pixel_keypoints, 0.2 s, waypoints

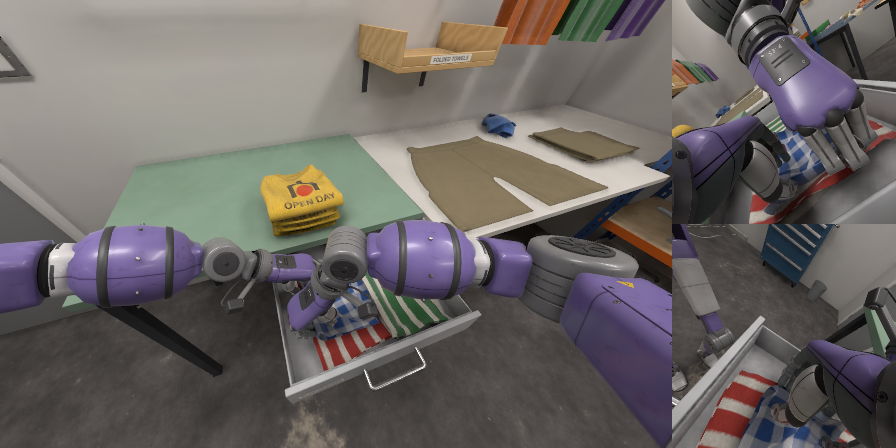R -34 220 479, 22 64 74, -93 37 -4, 27, tips 15 26 124, 21 68 125, 4 68 125, -12 69 121. L -62 159 541, 21 64 73, -93 37 -5, 28, tips 15 -26 125, 21 -68 126, 4 -68 126, -13 -68 122. Base. Head 0 45. Camera 1248, 0 -71 -71

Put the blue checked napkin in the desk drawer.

R465621495492646496474657496t500500500i500500500m500500500r499500500 L455558496466601497481591496t500500500i500500500m500500500r500500500 B500500500
